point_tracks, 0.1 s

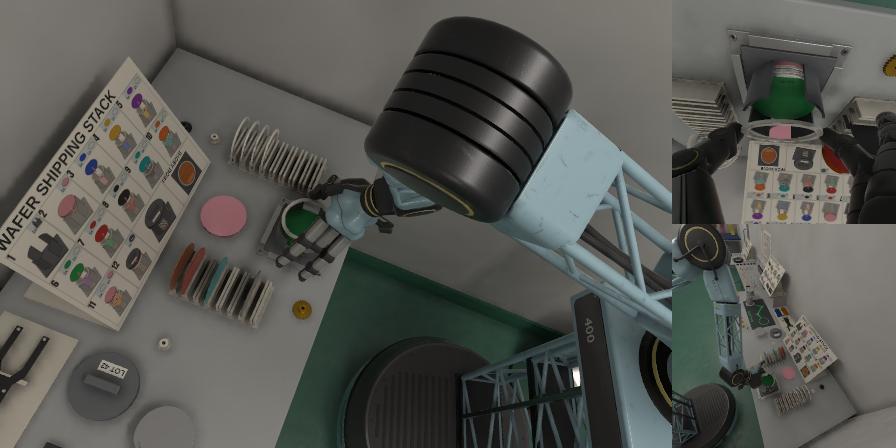R -57 -10 1021, -69 17 71, -26 85 -46, 95, tips 0 -63 176, 30 114 165, 0 56 178, -30 114 165. Camera 1008, 19 -43 -88
0: (348.3, 206.7, 0.936)
1: (315.1, 195.3, 1.048)
2: (299.1, 242.4, 0.995)
3: (0.000, -0.063, 0.176)
4: (0.030, 0.114, 0.165)
5: (0.000, 0.056, 0.178)
6: (-0.030, 0.114, 0.165)

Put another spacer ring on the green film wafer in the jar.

0: (347.1, 210.2, 0.948)
1: (313.1, 201.0, 1.056)
2: (299.3, 241.8, 1.010)
3: (0.000, -0.061, 0.176)
4: (0.030, 0.115, 0.165)
5: (0.000, 0.051, 0.178)
